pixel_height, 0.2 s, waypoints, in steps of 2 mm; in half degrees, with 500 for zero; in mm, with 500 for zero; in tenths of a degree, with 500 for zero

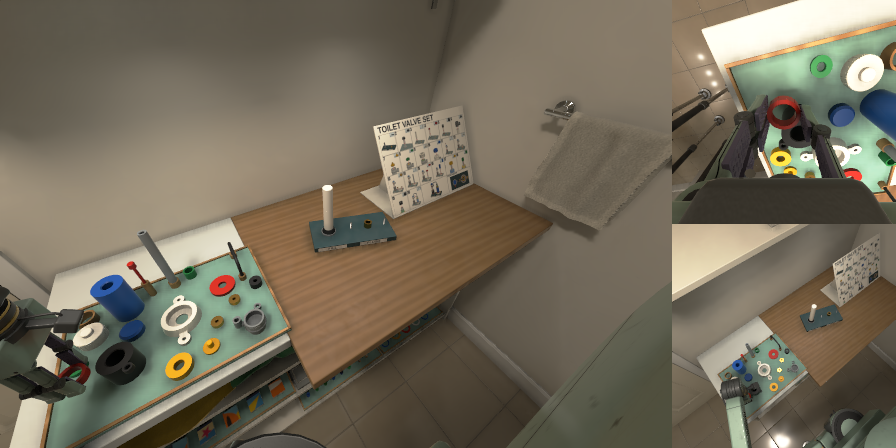R -435 455 161, 0 100 0, -32 0 95, 38. Base. Camera 1342, 0 64 76, 100 0 0

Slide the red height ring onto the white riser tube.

R091349454500501499496 B500500500
